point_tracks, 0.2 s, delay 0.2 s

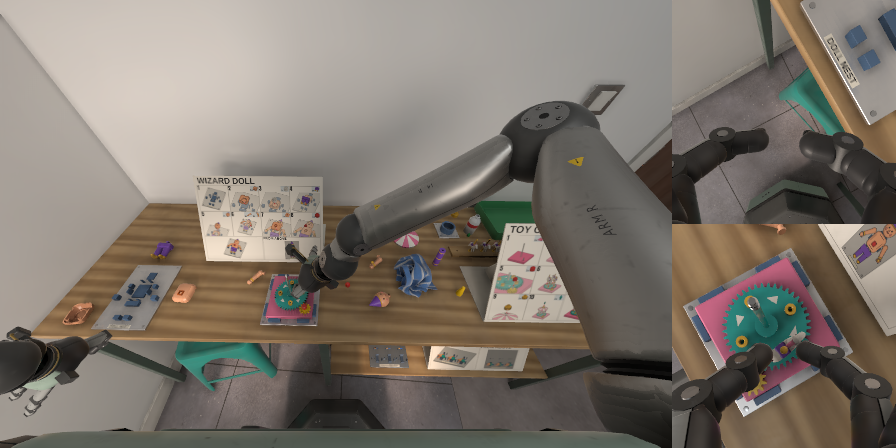R -98 161 633, -44 38 81, 46 -68 57, 17, tips 0 -18 145, 23 103 129, 0 17 147, -23 102 130. L -597 318 533, -36 43 83, 58 -59 56, 20, tips 0 20 129, 23 -103 129, 0 -18 130, -23 -103 129. Base. Head 0 46. Camera 678, 0 -69 -72
0: (316.3, 271.4, 0.536)
1: (296.7, 285.7, 0.622)
2: (303.8, 274.8, 0.643)
3: (0.000, -0.018, 0.145)
4: (0.023, 0.103, 0.129)
5: (0.000, 0.017, 0.147)
6: (-0.023, 0.102, 0.130)
10: (49.8, 360.5, 0.434)
11: (94.4, 348.9, 0.545)
12: (74.0, 364.6, 0.522)
13: (0.000, 0.020, 0.129)
14: (0.023, -0.103, 0.129)
15: (0.000, -0.018, 0.130)
16: (-0.023, -0.103, 0.129)
base: (0.000, 0.000, 0.000)
head: (0.000, 0.802)

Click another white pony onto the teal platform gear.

0: (316.1, 268.8, 0.527)
1: (296.1, 283.8, 0.614)
2: (303.5, 272.6, 0.635)
4: (0.023, 0.102, 0.129)
6: (-0.023, 0.103, 0.128)
10: (49.9, 360.4, 0.434)
11: (94.6, 348.8, 0.545)
12: (73.9, 364.6, 0.522)
13: (0.000, 0.021, 0.129)
14: (0.023, -0.102, 0.130)
